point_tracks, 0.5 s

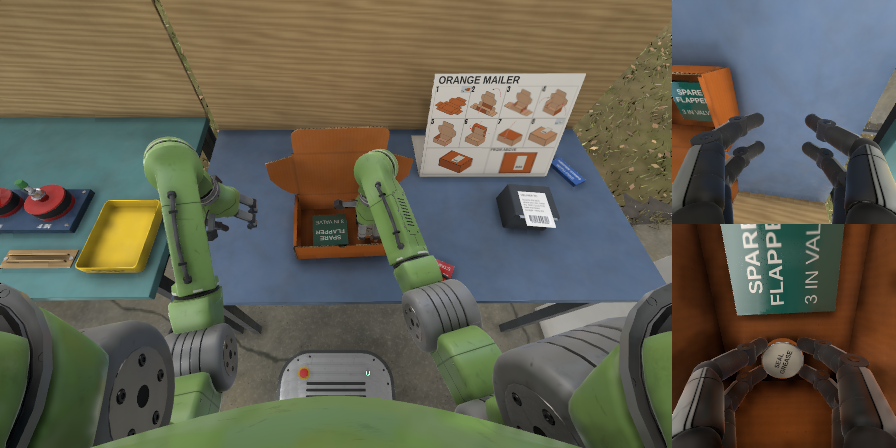R 85 11 815, 0 50 87, -4 -87 50, 31, tips 19 -25 146, 18 22 147, -18 25 147, -18 -28 147. L -240 -11 689, 8 33 94, -100 8 6, 45, tips 19 31 146, 18 -30 147, -18 -31 147, -18 30 147. Base. Head 0 60. Camera 1517, 0 -50 -87
0: (368.8, 203.6, 0.711)
1: (365.5, 234.7, 0.802)
2: (363.8, 219.1, 0.828)
3: (0.019, -0.025, 0.146)
4: (0.018, 0.022, 0.147)
5: (-0.018, 0.025, 0.147)
6: (-0.018, -0.028, 0.147)
10: (212.7, 198.2, 0.576)
11: (223.6, 219.5, 0.691)
12: (249.7, 217.3, 0.688)
13: (0.019, 0.031, 0.146)
14: (0.018, -0.030, 0.147)
15: (-0.018, -0.031, 0.147)
16: (-0.018, 0.030, 0.147)
base: (0.000, 0.000, 0.000)
head: (0.000, 1.048)

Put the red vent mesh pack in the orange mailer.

0: (378.7, 185.7, 0.626)
1: (378.0, 231.3, 0.705)
2: (367.3, 198.2, 0.755)
3: (0.018, -0.051, 0.146)
4: (0.018, 0.051, 0.146)
5: (-0.018, 0.050, 0.147)
6: (-0.018, -0.052, 0.146)
10: (212.6, 198.3, 0.576)
11: (223.5, 219.5, 0.691)
12: (249.6, 217.4, 0.687)
15: (-0.018, -0.030, 0.147)
16: (-0.018, 0.031, 0.147)
head: (0.002, 1.047)
